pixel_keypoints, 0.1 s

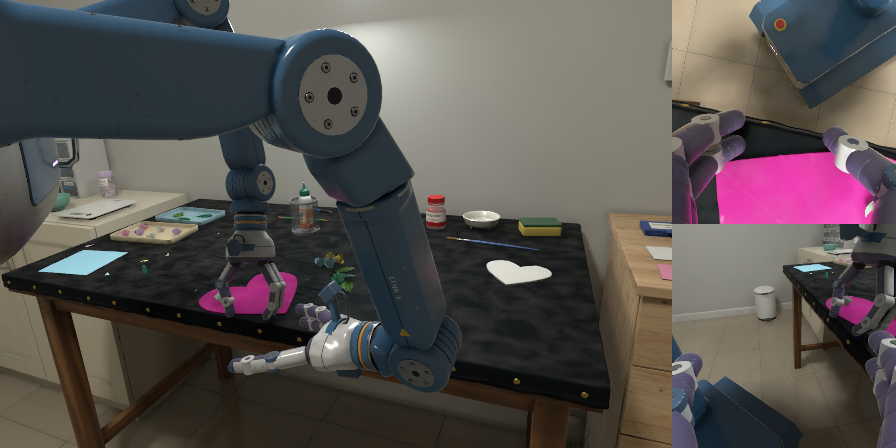R -87 165 670, -81 8 58, 53 -29 80, 126, tips 0 -75 146, 12 74 147, -12 74 146. L -160 159 861, 0 100 -4, -96 1 27, 61, tips 0 40 146, 12 -38 147, -12 -38 147. Camera 425, -5 -95 -30

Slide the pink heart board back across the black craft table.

R507677500404709500469635500t500500500i500500500m500500500 L413531509392625511434627508t500500500i500500500m500500500
